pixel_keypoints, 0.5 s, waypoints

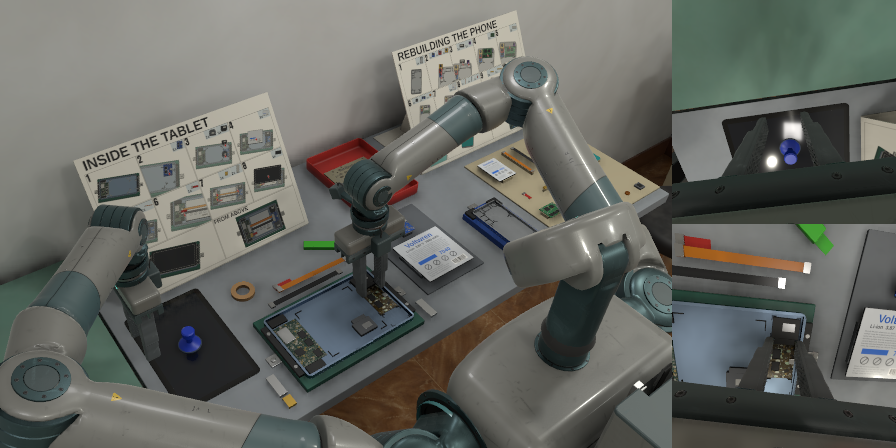R 68 120 1358, 4 72 69, 83 -41 38, 33. L -331 202 1191, -3 75 66, -59 -55 59, 50. Camera 1022, 3 -75 -66

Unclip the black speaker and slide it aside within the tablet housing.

R537522502522595499544580501 L298602500
